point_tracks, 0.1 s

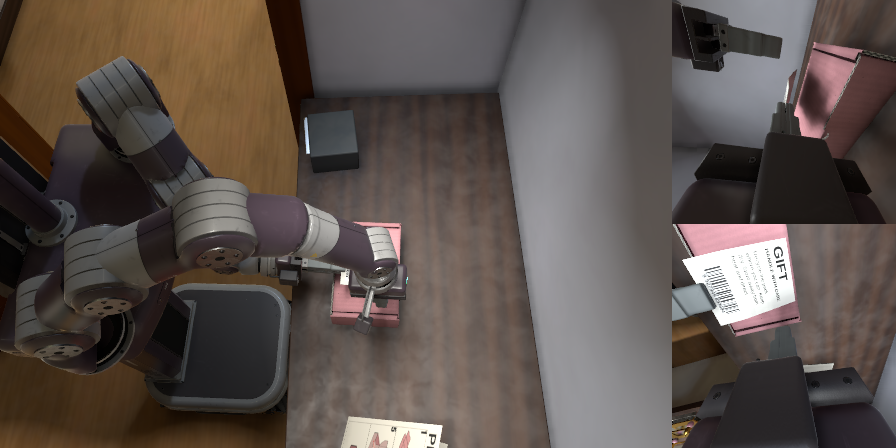R 85 139 1016, 13 43 89, 99 3 -16, 0. L 7 81 1072, 100 9 0, -4 42 91, 0. Base. Camera 1119, -6 -43 -90
0: (376.4, 275.4, 0.909)
1: (375.1, 297.3, 1.017)
2: (385.9, 297.9, 1.014)
10: (277.8, 258.9, 1.072)
11: (338.5, 266.2, 1.081)
12: (339.0, 262.6, 1.063)
base: (0.000, 0.000, 0.000)

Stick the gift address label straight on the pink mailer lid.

0: (382.1, 257.3, 0.941)
1: (382.4, 280.0, 1.050)
2: (392.8, 280.3, 1.047)
10: (278.1, 261.7, 1.085)
11: (338.0, 269.0, 1.096)
12: (338.6, 265.5, 1.077)
base: (0.000, 0.000, -0.001)
